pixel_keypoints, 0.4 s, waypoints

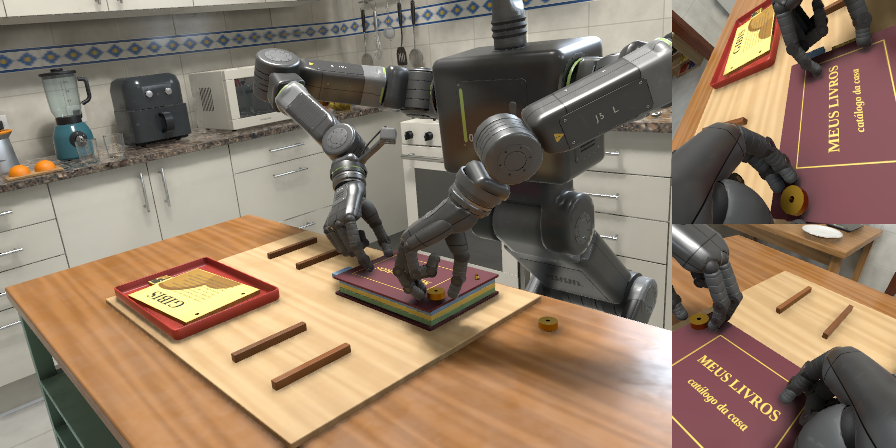R 68 55 977, 49 87 -1, -53 30 -79, 31, tips 17 15 124, 16 78 125, 6 44 72, -10 40 64, -21 39 58. L 140 90 817, 12 95 28, 93 -1 -38, 31, tips 15 -24 124, 24 -70 125, 7 -69 125, -10 -40 66, -22 -39 59. Base. Camera 395, -12 -95 -29

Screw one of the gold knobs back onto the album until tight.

R504458502548542504532559500t498500500i500501500m500500499l500500500 L592473501614591514582597489t500500500i500500500m500500500r500500500l501499500 B500500500
